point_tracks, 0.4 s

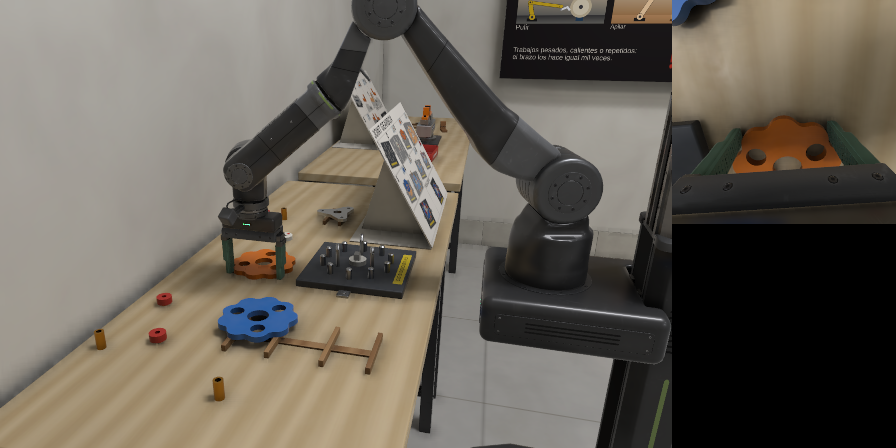R -164 92 1115, 0 94 35, -96 -9 26, 99. Base. Camera 494, 0 -94 -35
0: (250.7, 212.8, 1.073)
1: (281.6, 271.9, 1.100)
2: (227.4, 265.2, 1.131)
base: (0.000, 0.000, 0.000)

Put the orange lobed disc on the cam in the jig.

0: (253.2, 181.4, 1.049)
1: (281.4, 242.2, 1.078)
2: (232.2, 236.8, 1.105)
